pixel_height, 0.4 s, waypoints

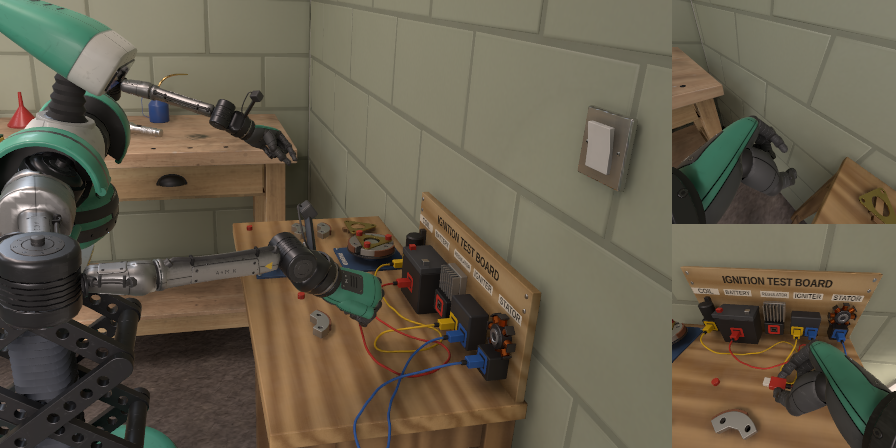R 50 521 950, 0 82 57, 100 0 1, 4, tips 14 33 124, 17 60 125, 6 45 63, -10 42 56, -22 42 51. L -112 456 1670, 67 71 -22, -31 0 -95, 15, tips 14 -26 124, 15 -68 125, 7 -43 74, -10 -41 66, -22 -39 60. Base. Camera 598, 1 36 93, 100 -3 0

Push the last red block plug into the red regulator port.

R378302071499554499496t505527488i504473487m500500500r500500500l501499501 L289158142500500500501t499500500i500500500m500500500r500500500l500500500
